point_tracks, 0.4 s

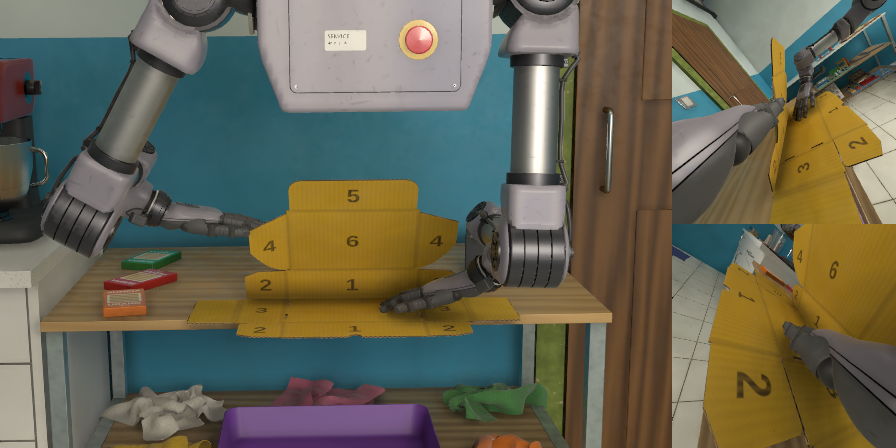R 168 197 1787, -17 94 30, -83 -30 46, 30, tips 55 104 74, 30 143 97, 5 154 101, -20 144 98, -44 122 86. L -196 72 1791, 39 89 25, -89 43 -13, 30, tips 55 -104 74, 30 -143 97, 5 -154 102, -20 -145 97, -44 -122 85. Base. Camera 1309, -1 -98 -18
0: (446.0, 272.6, 1.751)
1: (444.6, 341.8, 1.776)
2: (419.3, 331.7, 1.799)
3: (0.055, 0.104, 0.074)
4: (0.030, 0.143, 0.097)
5: (0.005, 0.154, 0.101)
6: (-0.020, 0.144, 0.098)
7: (-0.044, 0.122, 0.086)
10: (192.8, 202.7, 1.761)
11: (209.1, 270.6, 1.788)
12: (235.2, 258.1, 1.794)
13: (0.055, -0.104, 0.074)
14: (0.030, -0.143, 0.097)
15: (0.005, -0.154, 0.102)
16: (-0.020, -0.145, 0.097)
17: (-0.044, -0.122, 0.085)
base: (0.000, 0.000, 0.000)

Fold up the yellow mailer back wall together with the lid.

0: (444.9, 277.0, 1.753)
1: (443.2, 345.6, 1.776)
2: (425.3, 339.5, 1.793)
3: (0.055, 0.104, 0.075)
4: (0.029, 0.138, 0.102)
5: (0.005, 0.136, 0.117)
6: (-0.020, 0.142, 0.100)
7: (-0.044, 0.122, 0.085)
10: (195.6, 186.5, 1.825)
11: (212.1, 251.2, 1.858)
12: (237.1, 239.2, 1.862)
13: (0.055, -0.104, 0.075)
14: (0.031, -0.143, 0.098)
